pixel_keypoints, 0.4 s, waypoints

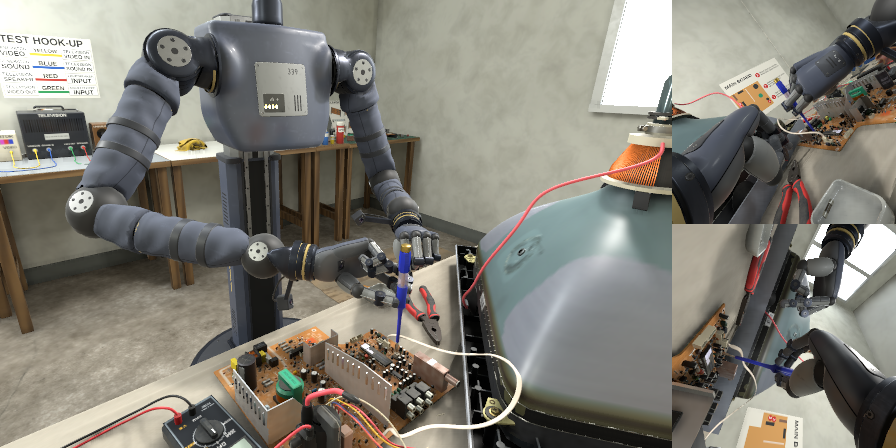R 91 111 578, 69 44 -58, 73 -37 58, 11, tips 14 36 123, 24 61 125, 6 64 124, -10 43 56, -22 42 51. L 133 104 690, -2 90 -43, -1 43 90, 0, tips 21 -44 80, 18 -47 124, 6 -44 75, -10 -40 66, -22 -39 60. Base. Camera 1108, 2 -94 -34

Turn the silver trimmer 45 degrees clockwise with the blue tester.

R504552502554615507562606496t502512496i498492497m500495498r500500500l501500501 L568495500571588504573581496t500500500i500500500m500501500r500500500l500500500
